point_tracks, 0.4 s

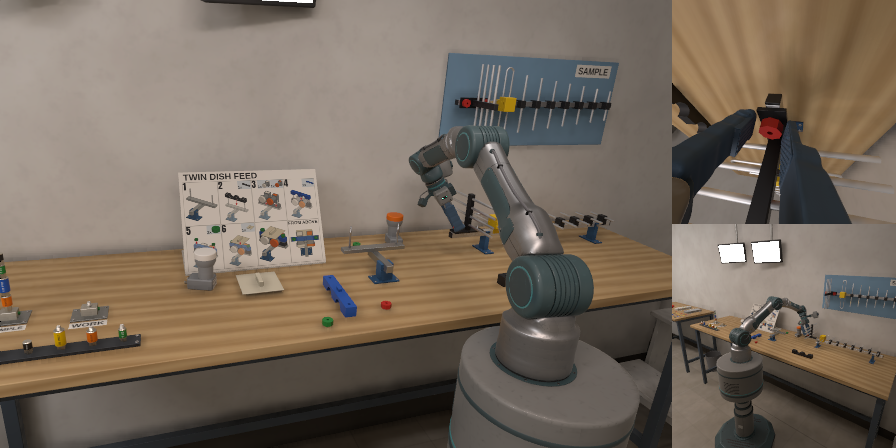R 405 -1 1694, 49 82 29, -2 -33 95, 36. Base. Camera 631, 5 -94 -33
0: (440.0, 192.8, 1.659)
1: (457.2, 225.5, 1.668)
2: (453.2, 220.1, 1.720)
base: (0.000, 0.000, 0.000)

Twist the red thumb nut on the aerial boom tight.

0: (447.3, 197.8, 1.603)
1: (459.7, 225.4, 1.669)
2: (444.4, 221.2, 1.701)
